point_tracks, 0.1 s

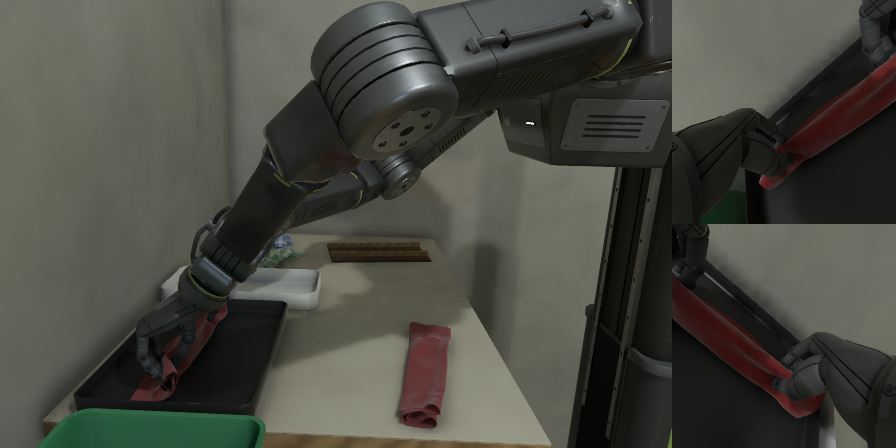R -215 152 811, -4 98 21, -100 -5 4, 4, tips 13 34 103, 18 50 105, 3 50 105, -11 46 103, -23 46 92. L -222 188 655, -4 96 27, 100 5 -3, 1, tips 13 -35 103, 17 -48 105, 4 -48 105, -11 -44 102, -23 -45 91. Base. Camera 373, 2 -97 -24
0: (204.4, 244.3, 0.786)
1: (212.7, 314.5, 0.811)
2: (198.6, 313.7, 0.812)
3: (0.013, 0.034, 0.103)
4: (0.018, 0.050, 0.105)
5: (0.003, 0.050, 0.105)
6: (-0.011, 0.046, 0.103)
7: (-0.023, 0.046, 0.092)
10: (164.4, 279.6, 0.623)
11: (177.1, 363.3, 0.654)
12: (161.9, 362.5, 0.655)
13: (0.013, -0.035, 0.103)
14: (0.017, -0.048, 0.105)
15: (0.004, -0.048, 0.105)
16: (-0.011, -0.044, 0.102)
17: (-0.023, -0.045, 0.091)
base: (0.000, 0.000, 0.000)

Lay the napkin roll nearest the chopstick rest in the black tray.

0: (193.6, 246.7, 0.787)
1: (209.3, 315.9, 0.811)
2: (197.5, 316.6, 0.813)
3: (0.014, 0.042, 0.100)
4: (0.017, 0.044, 0.103)
5: (0.003, 0.047, 0.104)
6: (-0.011, 0.045, 0.102)
7: (-0.023, 0.047, 0.092)
10: (150.8, 282.5, 0.624)
11: (174.0, 365.1, 0.655)
12: (159.5, 365.8, 0.656)
13: (0.014, -0.041, 0.101)
14: (0.017, -0.044, 0.103)
15: (0.004, -0.046, 0.103)
16: (-0.011, -0.043, 0.102)
17: (-0.023, -0.046, 0.091)
